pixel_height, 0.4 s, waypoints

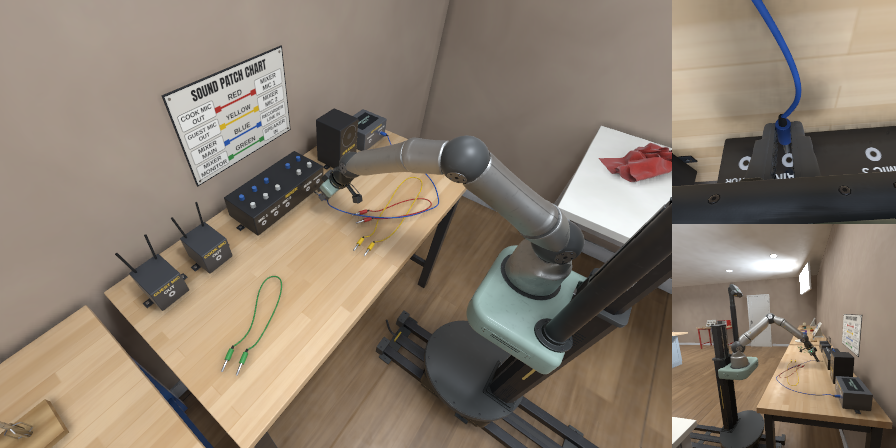R -35 827 879, -39 86 32, -63 0 -78, 12. Base. Camera 878, 1 74 67, 100 -1 0

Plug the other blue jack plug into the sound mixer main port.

R322194050500500500488 B500500500
